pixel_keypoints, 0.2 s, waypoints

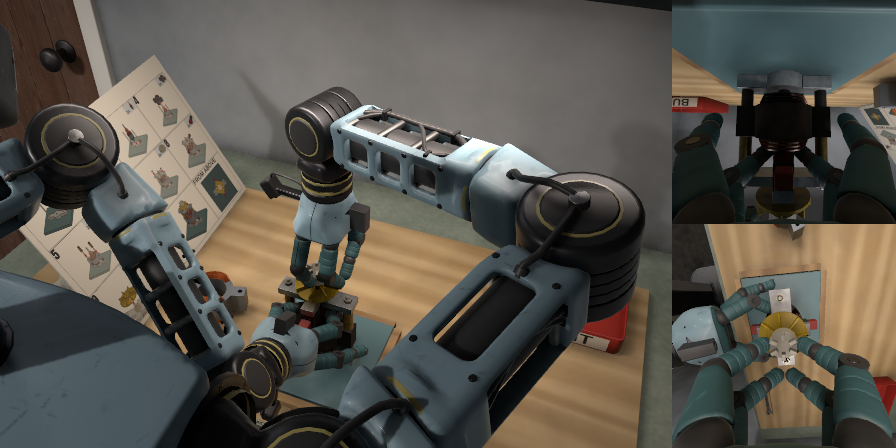R -9 63 846, 1 77 63, 47 -57 68, 25, tips 19 -21 131, 19 20 131, -19 9 127, -19 -8 128. L -29 138 902, 36 -18 91, -92 -24 32, 112, tips 19 64 132, 19 -71 129, -19 -17 131, -19 17 131. Base. Camera 780, -1 -77 -64

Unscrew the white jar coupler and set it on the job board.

R492460503489581508497558498t500506498i500489497m500500500r500500500 L439697504436630504522671504t500500500i500500500m500517493r500483494 B500500500
